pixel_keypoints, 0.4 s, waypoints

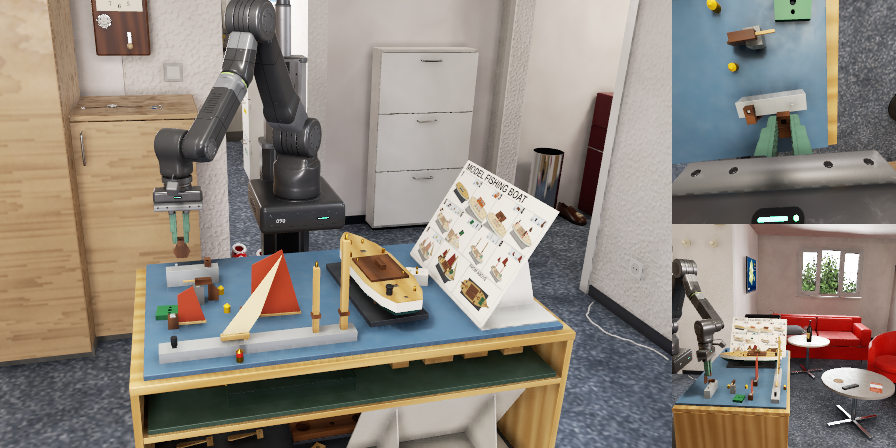R -372 32 1532, -2 95 31, -98 5 -20, 15. Base. Camera 713, 3 -94 -35

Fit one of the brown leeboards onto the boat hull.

R399426498404500495395498502 B500500500
